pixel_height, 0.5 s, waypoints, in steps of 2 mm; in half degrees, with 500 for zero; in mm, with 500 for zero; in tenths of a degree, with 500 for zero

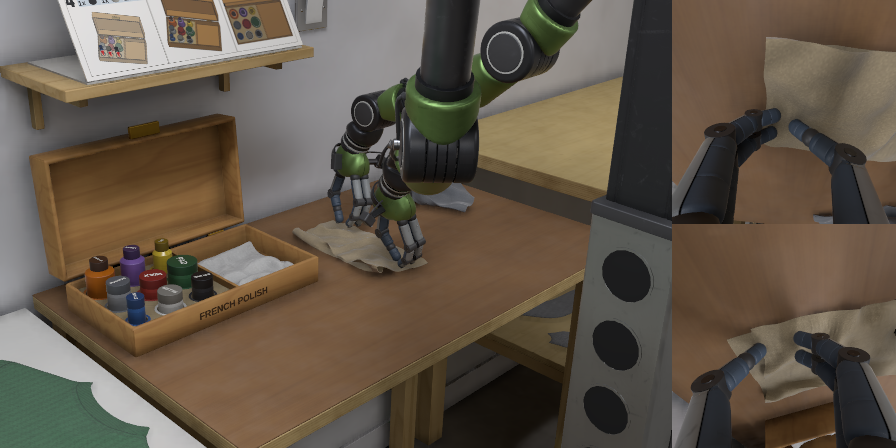R 32 676 1642, -3 98 -20, 60 -14 -79, 30, tips 0 -29 147, 12 19 147, -12 19 147. L 131 690 1484, 17 98 6, -64 6 77, 10, tips 0 14 144, 12 -12 145, -12 -14 147. Base. Camera 1527, 0 39 92, 100 -1 0

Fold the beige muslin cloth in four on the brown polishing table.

R346214427503501502509t500500499i500509500m500509500 L400257417500500500504t500502501i500498501m500500500 B500499500
